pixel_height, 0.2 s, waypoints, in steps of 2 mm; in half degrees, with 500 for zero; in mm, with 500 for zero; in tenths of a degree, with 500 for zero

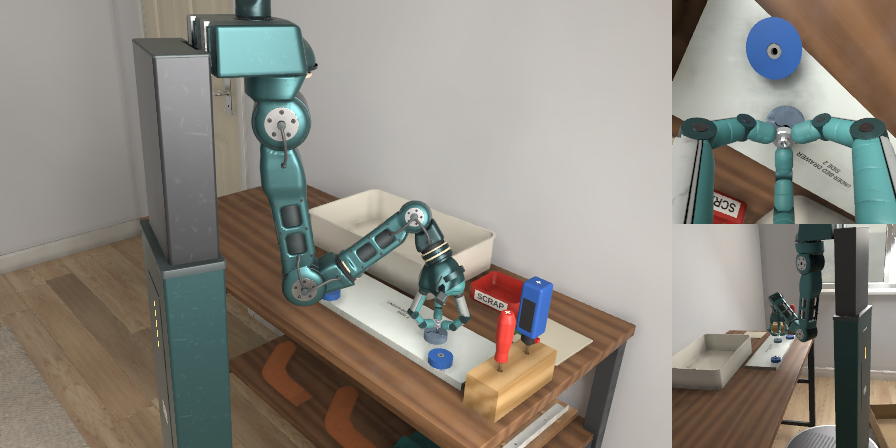R 221 715 1087, 0 100 0, -77 0 63, 17, tips 0 -17 135, 15 9 135, -14 8 135. Base. Camera 1548, 0 41 91, 100 -1 0

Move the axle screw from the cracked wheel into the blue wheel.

R438330420500500500485t500504498i494496496m506496496
